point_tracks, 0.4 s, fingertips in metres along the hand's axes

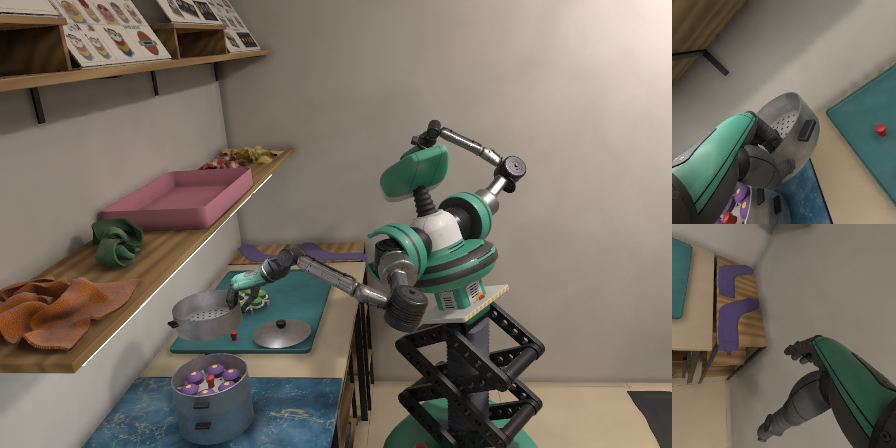R 298 -188 2240, 7 95 32, -73 -17 66, 96, tips 15 -12 123, 21 106 124, 4 106 125, -13 107 122, -28 104 102. L -267 232 1561, -24 91 34, 96 26 -3, 0, tips 17 -39 123, 20 -53 125, 4 -50 124, -12 -50 121, -28 -54 109. Base. Camera 885, -8 -95 -31
0: (408.6, 146.5, 2.202)
1: (421.5, 177.8, 2.202)
2: (397.8, 174.5, 2.279)
3 thumb: (0.015, -0.012, 0.123)
4 index: (0.021, 0.106, 0.124)
5 middle: (0.004, 0.106, 0.125)
6 ring: (-0.013, 0.107, 0.122)
7 little: (-0.028, 0.104, 0.102)
10: (247.3, 268.3, 1.521)
11: (242.7, 307.2, 1.561)
12: (235.9, 305.3, 1.561)
13 thumb: (0.017, -0.039, 0.123)
14 index: (0.020, -0.053, 0.125)
15 middle: (0.004, -0.050, 0.124)
16 ring: (-0.012, -0.050, 0.121)
17 little: (-0.028, -0.054, 0.109)
base: (0.000, 0.000, 0.000)

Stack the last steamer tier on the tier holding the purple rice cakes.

0: (408.7, 146.4, 2.202)
1: (421.6, 177.7, 2.202)
2: (397.9, 174.4, 2.279)
10: (244.1, 271.8, 1.480)
11: (238.8, 313.4, 1.511)
12: (231.4, 312.3, 1.507)
13 thumb: (0.016, -0.065, 0.110)
14 index: (0.020, -0.035, 0.117)
15 middle: (0.004, -0.044, 0.120)
16 ring: (-0.012, -0.049, 0.120)
